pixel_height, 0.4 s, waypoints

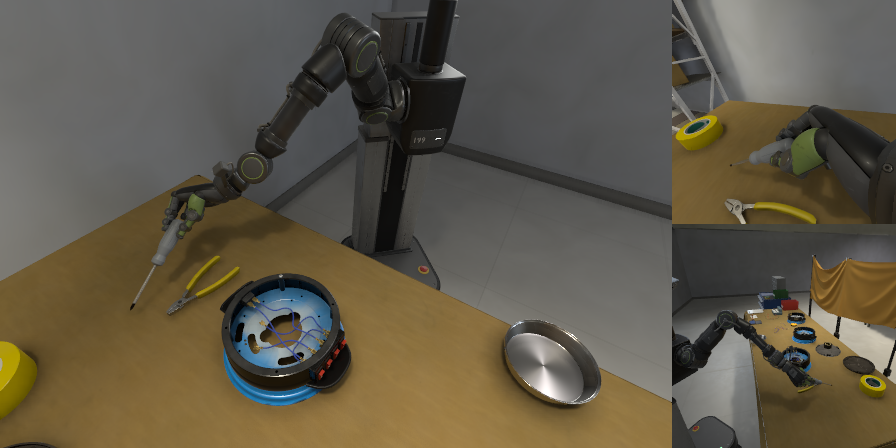R -328 461 504, -37 63 -68, -88 0 48, 17, tips 16 31 113, 25 63 113, 8 66 114, -12 41 61, -26 46 51. Camera 579, 1 66 75, 100 -2 0

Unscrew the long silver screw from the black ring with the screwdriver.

R173226121500500500485t507539479i498483494m498481492r500500500l500500500
